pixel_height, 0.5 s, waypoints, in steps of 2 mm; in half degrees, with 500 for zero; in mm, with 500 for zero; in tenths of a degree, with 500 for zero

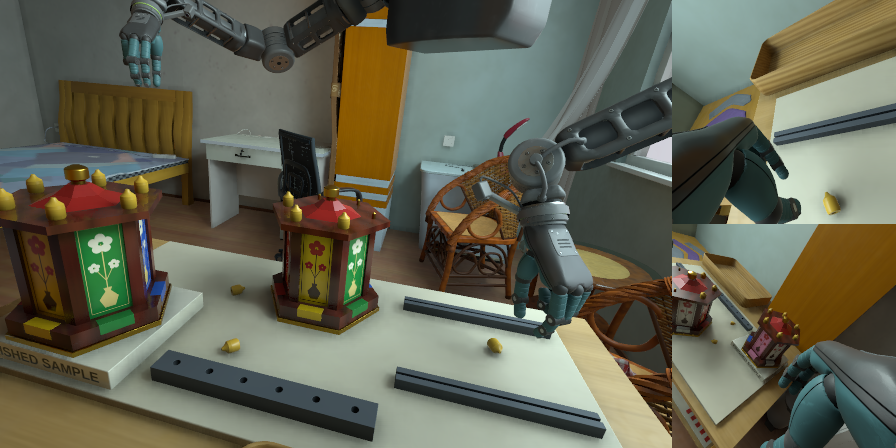R -411 -2 835, 0 100 0, 11 0 -99, 63, tips 15 8 124, 23 86 125, 6 86 126, -10 40 66. L 306 280 432, -2 99 11, -23 -11 97, 14, tips 15 -27 124, 15 -67 125, 6 -43 74, -10 -40 66. Base. Camera 1143, 3 34 94, 100 -8 0

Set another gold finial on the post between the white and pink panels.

L530324429508421483500t500500500i500500500m500500500r500500500 B500500500
